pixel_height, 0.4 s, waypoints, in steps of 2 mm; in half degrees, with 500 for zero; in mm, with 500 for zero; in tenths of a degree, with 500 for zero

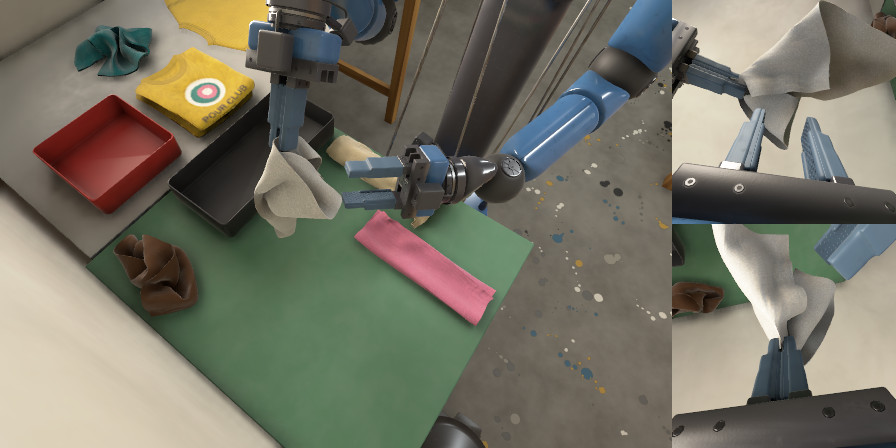R -60 369 313, -16 77 -62, 87 -18 -45, 3. L 29 446 297, -98 -14 -15, -7 92 -38, 40. Base. Camera 1503, 1 88 47, 100 -1 0

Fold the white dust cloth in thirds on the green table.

R283138567500500500501 L334186529500500500504 B500500500
